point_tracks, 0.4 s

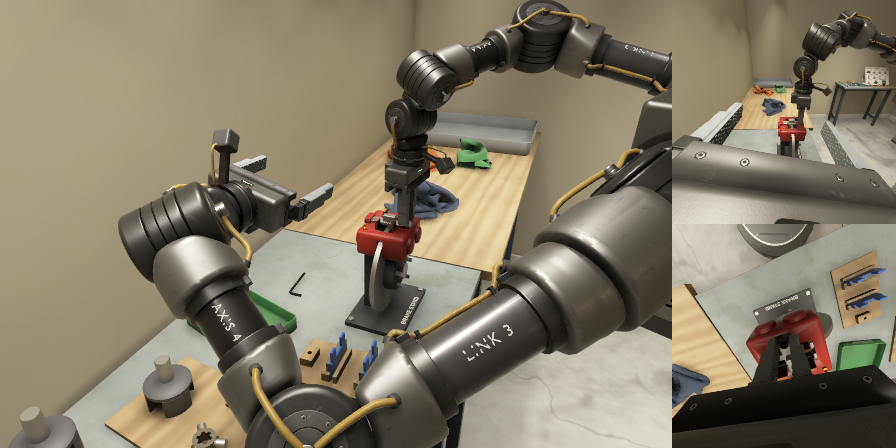R 144 -14 975, 3 89 46, -55 40 -74, 17. L -66 -69 704, 49 -35 80, 85 39 -35, 110. Base. Camera 687, -3 -89 -46
0: (407.9, 160.7, 0.920)
1: (409.1, 212.7, 0.989)
2: (401.3, 219.6, 0.962)
10: (237.9, 202.2, 0.609)
11: (327.7, 192.5, 0.681)
12: (255.9, 161.6, 0.727)
base: (0.000, 0.000, 0.000)

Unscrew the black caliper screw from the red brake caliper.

0: (408.4, 160.7, 0.920)
1: (414.1, 215.2, 0.978)
2: (396.9, 217.0, 0.972)
10: (237.9, 202.1, 0.609)
11: (327.7, 192.5, 0.682)
12: (256.0, 161.6, 0.728)
